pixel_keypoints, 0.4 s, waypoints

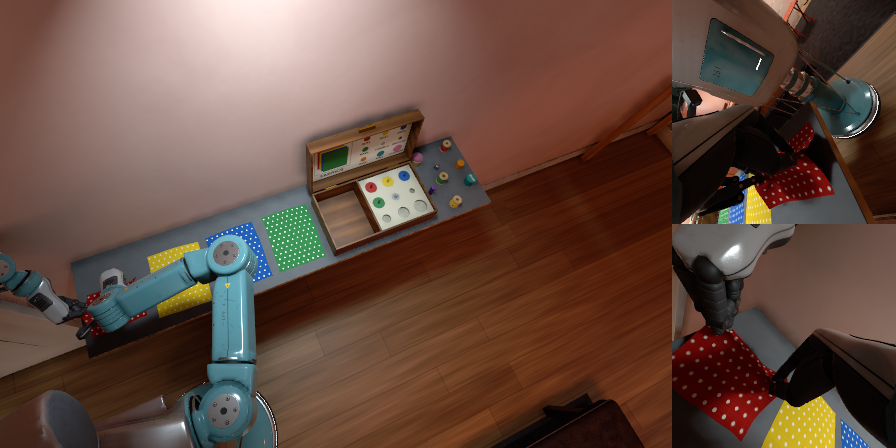R -568 179 1036, -10 36 93, -48 -83 28, 0, tips 14 30 124, 18 43 123, 6 45 63. L -666 222 1008, 17 21 96, -63 -73 26, 0, tips 14 -38 125, 17 -52 126, 6 -45 63. Base. Camera 1136, 9 -38 -92

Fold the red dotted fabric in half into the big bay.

R262576464285599467282589468t503526490i504480488m500500500 L196623460238617465242626465t502486495i503515494m500500500 B500500500
